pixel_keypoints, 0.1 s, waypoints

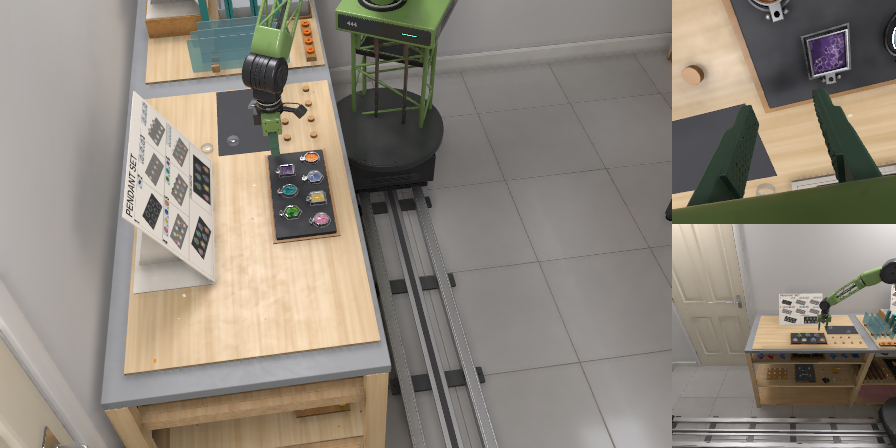R -163 -206 1903, 3 66 75, 13 74 -66, 50. Base. Camera 1359, -3 -66 -75

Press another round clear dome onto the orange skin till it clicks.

R408318515414357514414382515 B500500500
